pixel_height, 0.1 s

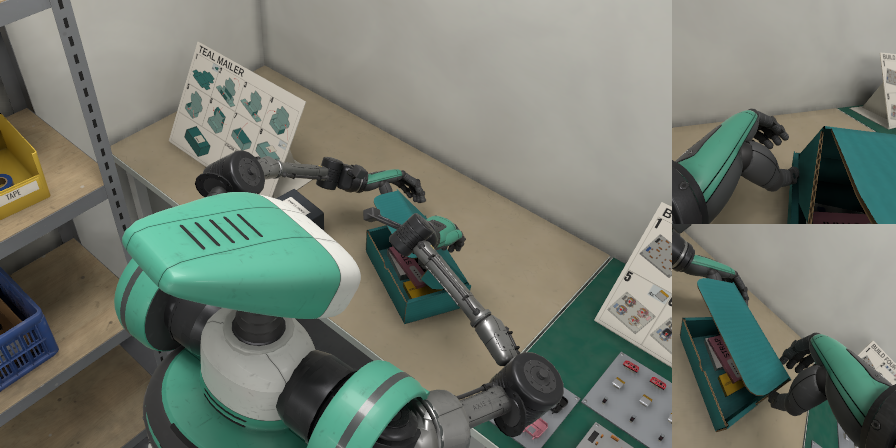R 208 1080 1024, 10 98 14, 57 -17 80, 44, tips 15 17 124, 21 76 126, 4 77 125, -12 77 121, -27 79 110. L 190 1166 1262, 64 68 -36, -68 27 -68, 43, tips 15 -18 124, 21 -77 126, 4 -76 125, -12 -77 122, -28 -79 109. Base. Camera 1269, 0 70 72, 100 0 0

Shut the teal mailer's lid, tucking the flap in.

R431252188499500501499t500500500i500499500m500500500l500500500 L412207097500500500501t501501500l501499499 B500500500
